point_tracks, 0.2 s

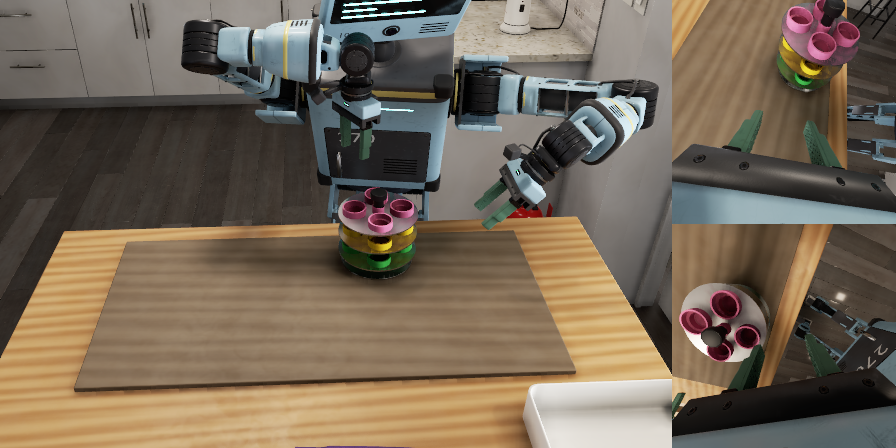R 41 -166 1448, 0 82 58, -56 -48 67, 58. L 305 -22 1371, -66 63 40, -5 -58 82, 58. Base. Camera 920, -1 -82 -57
0: (355.2, 94.5, 1.379)
1: (364.7, 153.4, 1.422)
2: (343.8, 138.9, 1.474)
10: (530.1, 173.7, 1.323)
11: (480.0, 201.8, 1.403)
12: (488.8, 223.4, 1.339)
base: (0.000, 0.000, 0.000)

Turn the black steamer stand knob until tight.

done
